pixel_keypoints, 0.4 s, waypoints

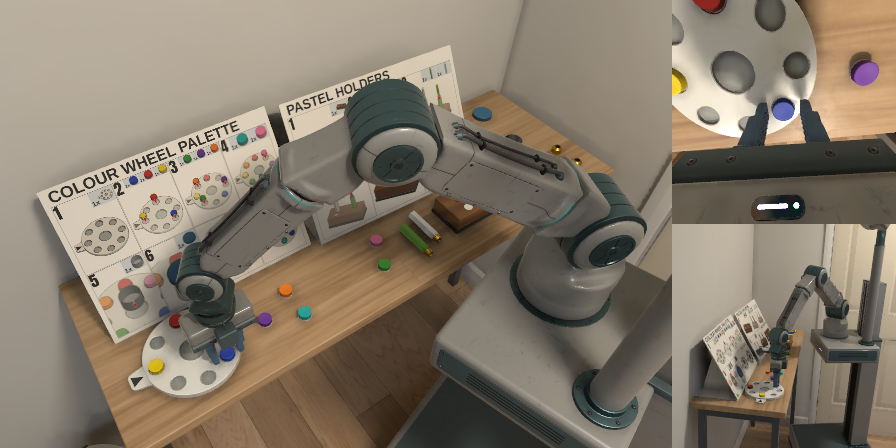R -191 221 967, 0 68 74, 84 -40 36, 36. Base. Camera 893, 0 -67 -74

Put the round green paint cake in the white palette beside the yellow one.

R386597471380671472413646475 B500500500
